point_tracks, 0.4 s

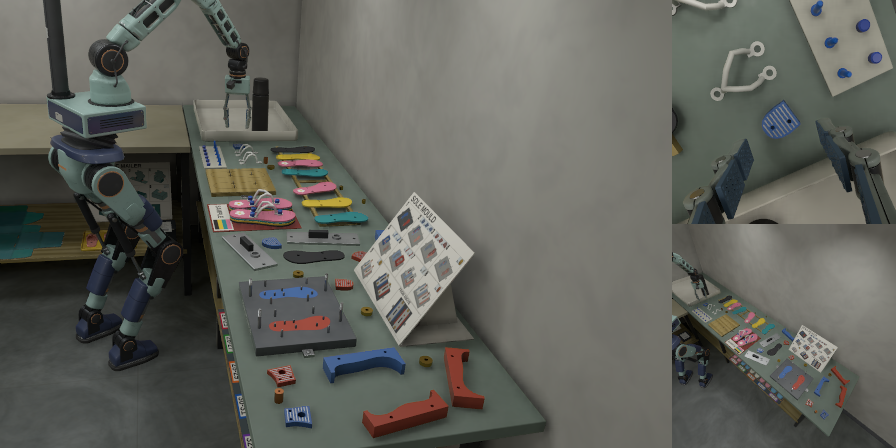R -393 -405 2548, -7 91 41, -100 -3 -9, 66. Base. Camera 1559, 8 -91 -41
0: (236.5, 91.5, 2.499)
1: (247.2, 122.0, 2.552)
2: (225.5, 120.9, 2.544)
base: (0.000, 0.000, 0.000)

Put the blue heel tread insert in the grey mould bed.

0: (237.9, 91.3, 2.506)
1: (248.3, 122.2, 2.552)
2: (227.3, 120.2, 2.558)
